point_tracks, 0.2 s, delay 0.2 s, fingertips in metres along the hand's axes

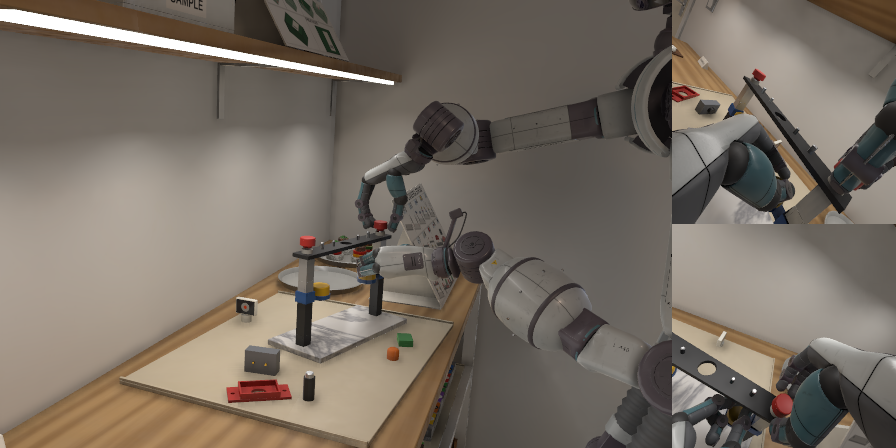R 103 -5 1448, -4 98 19, -79 -15 59, 39, tips 21 28 153, 34 88 155, 9 88 154. L 71 90 1425, -52 17 84, 85 -5 53, 0, tips 22 -46 153, 24 -71 155, 8 -54 93. Base. Camera 1327, 5 -98 -19
0: (383.3, 168.2, 1.425)
1: (391.2, 222.8, 1.431)
2: (369.3, 218.9, 1.466)
3 thumb: (0.021, 0.028, 0.153)
4 index: (0.034, 0.088, 0.155)
5 middle: (0.009, 0.088, 0.154)
10: (399.2, 256.8, 1.324)
11: (370.5, 263.1, 1.430)
12: (363.2, 263.8, 1.420)
13 thumb: (0.022, -0.046, 0.153)
14 index: (0.024, -0.071, 0.155)
15 middle: (0.008, -0.054, 0.093)
base: (0.000, 0.000, 0.000)

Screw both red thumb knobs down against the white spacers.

0: (383.2, 168.2, 1.425)
1: (391.2, 222.8, 1.431)
2: (369.3, 218.9, 1.466)
3 thumb: (0.022, 0.028, 0.153)
4 index: (0.034, 0.087, 0.154)
10: (406.6, 253.3, 1.303)
11: (377.0, 260.0, 1.409)
12: (369.6, 260.7, 1.399)
14 index: (0.024, -0.070, 0.155)
15 middle: (0.008, -0.054, 0.092)
